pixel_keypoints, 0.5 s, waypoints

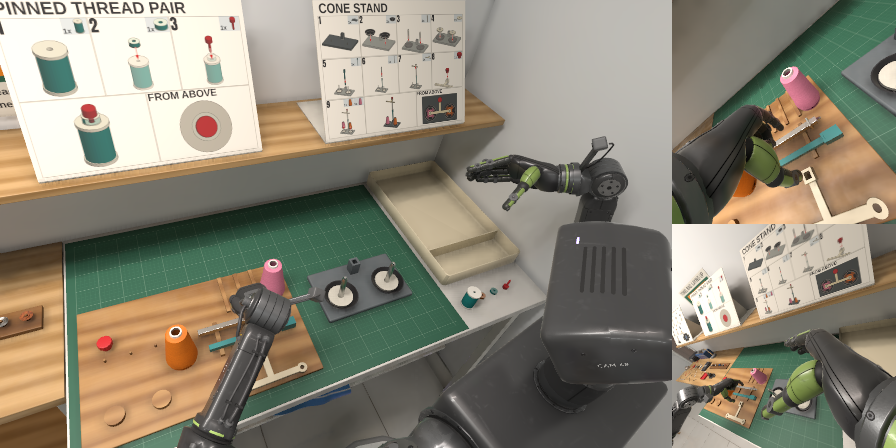R 323 -78 852, -88 48 -5, -41 -68 60, 96, tips 15 -12 123, 21 106 124, 4 106 125, -13 107 122, -28 104 102. L -169 210 892, -12 70 70, 42 68 -60, 49, tips 15 -3 124, 15 -90 125, 7 -44 74, -10 -40 66, -21 -39 60. Base. Camera 1681, 14 -70 -70

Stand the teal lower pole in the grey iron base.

R699403501t500500500i500500500m500500500r500500500l500500500 L422596505427663504418624504t500501500m500500500r500500500l500500500 B500500500
